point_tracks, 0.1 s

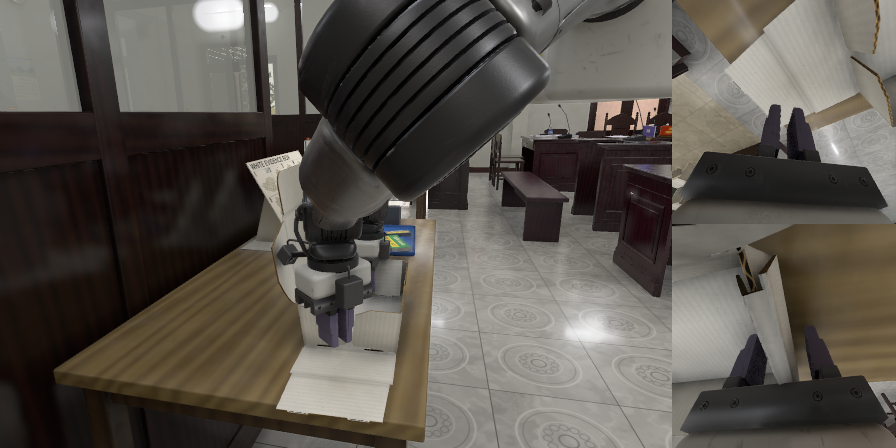R 71 127 924, 2 97 25, 21 -25 95, 47. L -1 153 587, 3 97 26, 83 -17 53, 12. Base. Camera 1172, -3 -97 -26
0: (366.6, 228.0, 0.894)
1: (364.8, 285.6, 0.892)
2: (368.8, 274.2, 0.955)
10: (331.7, 250.9, 0.556)
11: (343.3, 327.4, 0.596)
12: (324.6, 334.2, 0.578)
base: (0.000, 0.000, 0.000)

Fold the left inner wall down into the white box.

0: (367.7, 230.4, 0.895)
1: (365.7, 287.8, 0.894)
2: (369.6, 276.2, 0.957)
10: (329.2, 268.5, 0.537)
11: (336.4, 347.0, 0.575)
12: (326.9, 353.4, 0.560)
